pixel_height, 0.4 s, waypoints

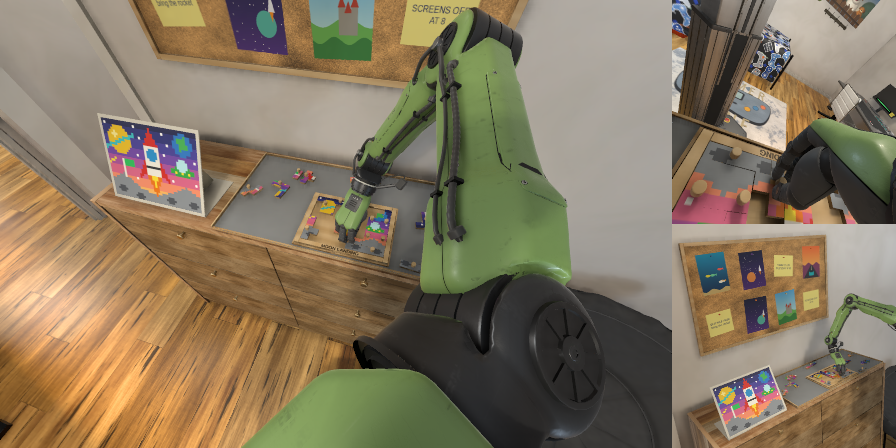R 45 568 399, -2 100 2, -57 1 -82, 4, tips 15 37 125, 24 56 125, 6 57 126, -10 40 63. Base. Head -40 52. Camera 606, 0 79 62, 100 0 0

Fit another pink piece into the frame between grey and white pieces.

R350235037500499500499t500500500i500500500m500499500r500500501
